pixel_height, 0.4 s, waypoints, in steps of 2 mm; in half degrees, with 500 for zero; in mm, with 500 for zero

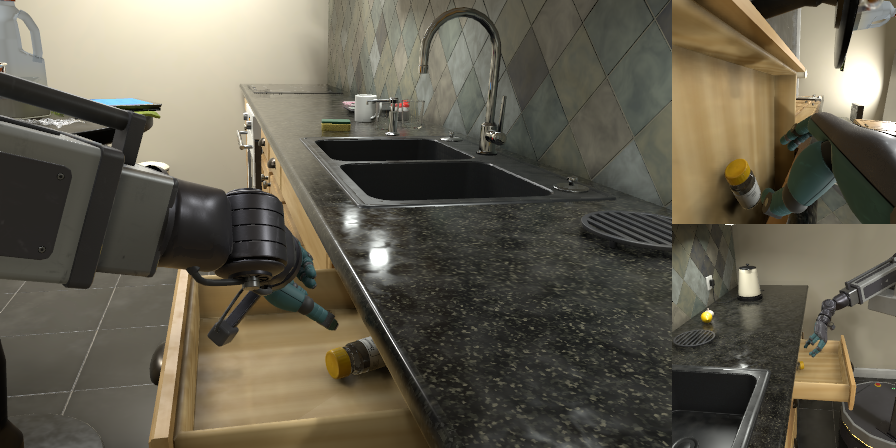R -25 316 655, 60 70 39, -55 0 84, 66, tips 15 7 122, 23 88 123, 6 88 123, -9 32 78, -19 32 70. Camera 1165, 1 30 95, 100 -2 0

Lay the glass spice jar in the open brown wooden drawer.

R299266451499498508501t500500500i500500500m500500500r500500500l501500500
